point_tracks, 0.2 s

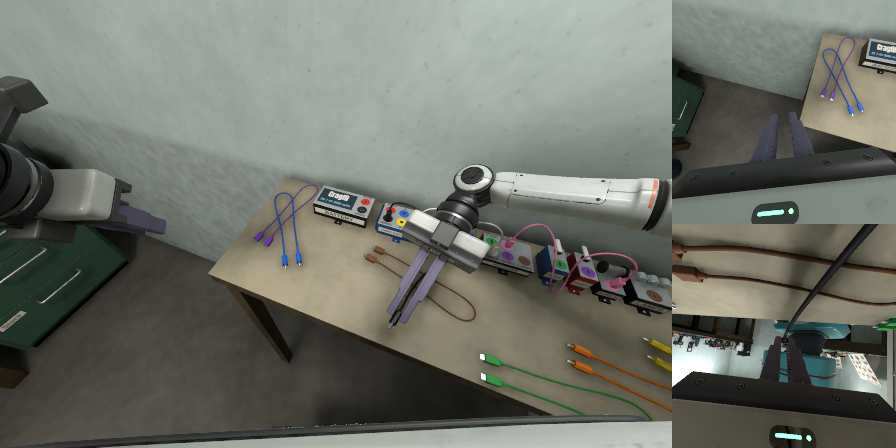R 105 145 403, -56 82 -14, 79 47 -40, 11. L -304 3 394, -2 21 98, 100 -2 3, 21. Base. Head -2 50. Camera 1339, 0 -65 -76
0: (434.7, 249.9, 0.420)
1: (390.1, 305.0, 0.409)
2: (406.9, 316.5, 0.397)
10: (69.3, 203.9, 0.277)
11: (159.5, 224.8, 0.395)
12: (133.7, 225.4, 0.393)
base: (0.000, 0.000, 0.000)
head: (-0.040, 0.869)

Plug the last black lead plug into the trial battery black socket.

0: (436.4, 240.3, 0.405)
1: (390.0, 295.8, 0.410)
2: (400.2, 303.6, 0.401)
